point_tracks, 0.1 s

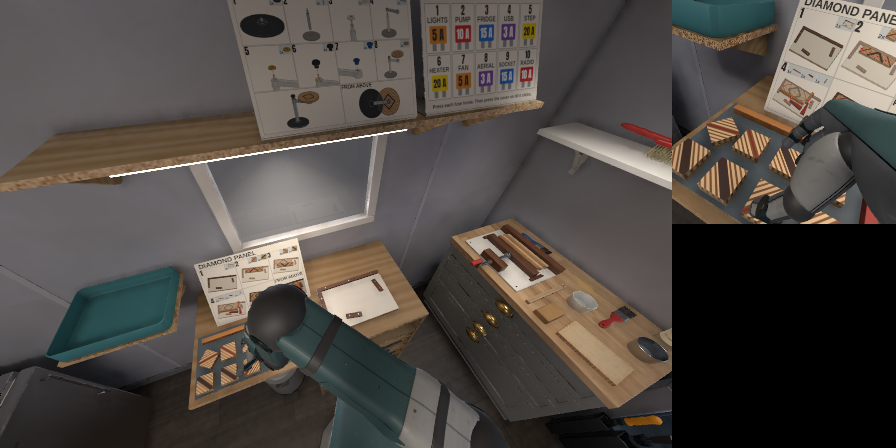R -317 460 778, -44 80 41, -44 -59 67, 44, tips 15 6 124, 15 87 126, 6 43 74. Base. Camera 1009, 0 -71 -70
0: (253.8, 335.0, 0.729)
1: (245.2, 364.7, 0.756)
2: (242.2, 346.5, 0.800)
3: (0.015, 0.006, 0.124)
4: (0.015, 0.087, 0.126)
5: (0.006, 0.043, 0.074)
base: (0.000, 0.000, 0.000)

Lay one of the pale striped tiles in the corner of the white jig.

0: (254.2, 335.3, 0.730)
1: (245.5, 364.9, 0.758)
2: (242.5, 346.8, 0.801)
3: (0.015, 0.007, 0.124)
4: (0.015, 0.087, 0.125)
